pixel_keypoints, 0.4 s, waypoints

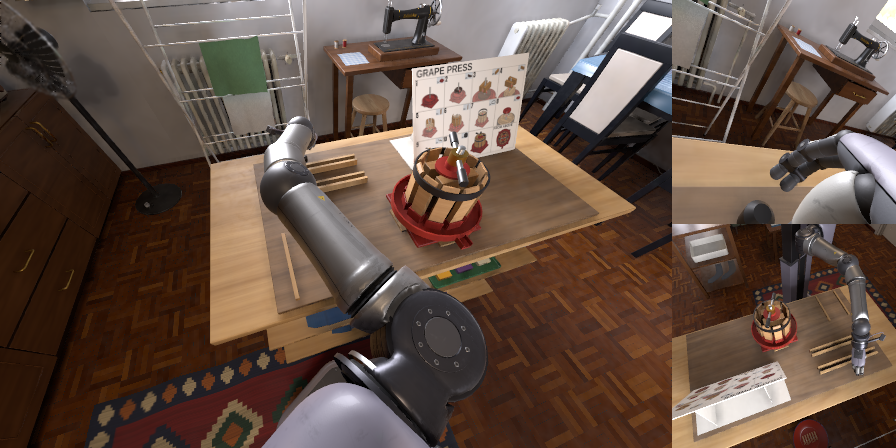R -116 -252 811, -28 40 87, 38 -79 49, 38, tips 12 14 105, 20 64 105, 6 65 106, -9 34 55. Base. Head -46 53. Camera 554, 0 -60 -80

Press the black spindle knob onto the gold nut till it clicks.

R473358523462406517470387522t500500500r500500500 B500500500
